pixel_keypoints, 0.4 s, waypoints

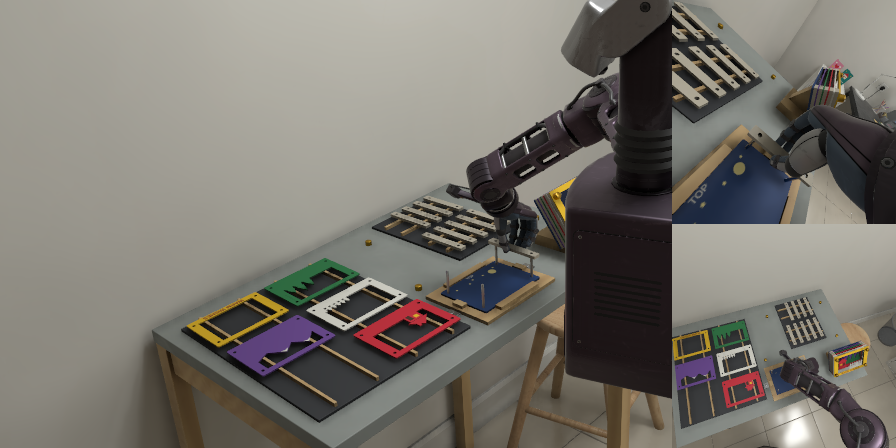R 333 39 1657, 7 88 46, 69 -38 62, 12, tips 12 27 104, 17 51 105, 3 51 105, -11 50 103, -24 47 92. Base. Camera 834, -11 -90 -42

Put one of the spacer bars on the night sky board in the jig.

R674462506669548508675543504t500510497i500494498m500497499r500498499l500500500 B500500500
